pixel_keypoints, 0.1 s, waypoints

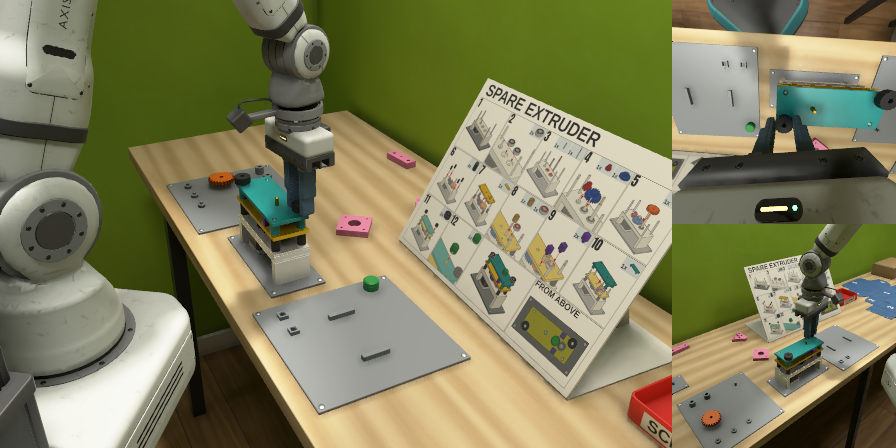R -52 -32 981, 0 88 48, -58 -39 72, 25. Base. Camera 568, 0 -88 -48

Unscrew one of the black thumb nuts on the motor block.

R461351500474477496454456503
